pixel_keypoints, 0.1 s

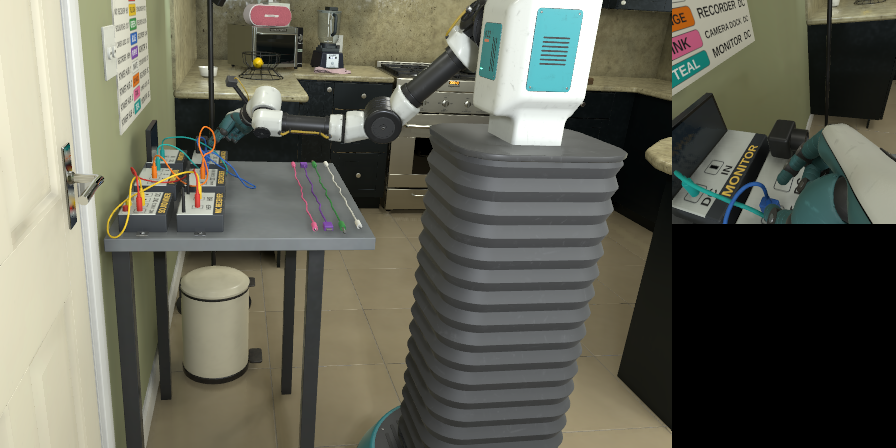R -347 -234 1712, -72 67 16, -14 -38 91, 11, tips 15 29 124, 15 65 125, 7 43 74, -10 40 66, -22 39 59. Base. Camera 1338, 6 -94 -34

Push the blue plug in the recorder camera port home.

R407306490377353493377350488t500500500i500500500m500499499r500500500l500500500 B500500500
